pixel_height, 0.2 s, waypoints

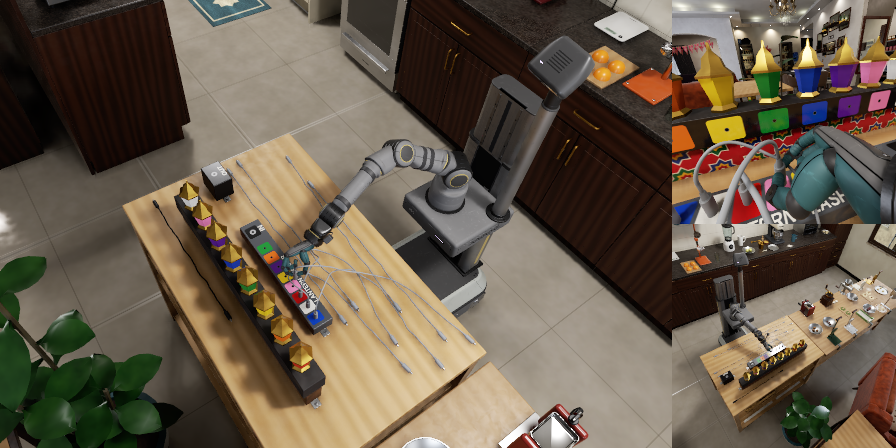R -51 1360 818, 0 65 -76, -100 0 0, 4, tips 15 26 90, 15 48 92, 6 38 53. Base. Camera 1444, 4 80 60, 100 -5 0

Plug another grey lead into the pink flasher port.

R291280075499500500496t500505498i501495497m500500501 B500500500
